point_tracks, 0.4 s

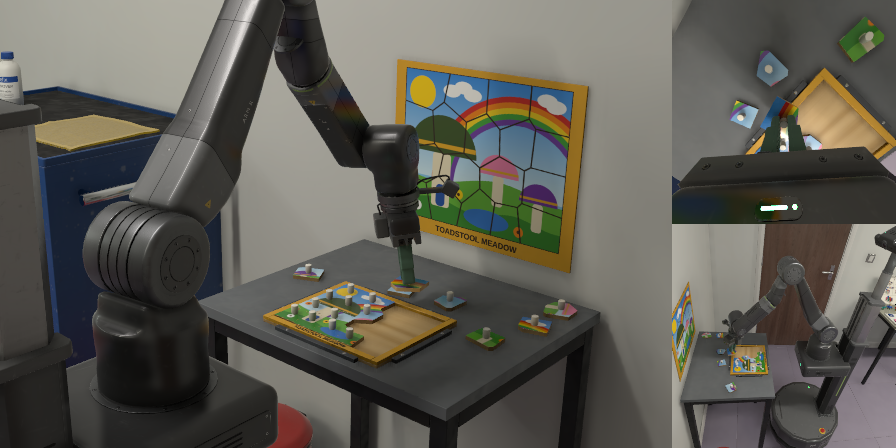R 121 86 1581, 13 93 33, 7 33 -94, 10. Base. Camera 1454, 1 -95 -32
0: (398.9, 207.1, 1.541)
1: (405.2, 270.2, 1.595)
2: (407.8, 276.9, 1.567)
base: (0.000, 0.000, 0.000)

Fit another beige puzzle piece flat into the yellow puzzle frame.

0: (390.3, 222.7, 1.515)
1: (398.6, 288.5, 1.561)
2: (397.9, 293.1, 1.542)
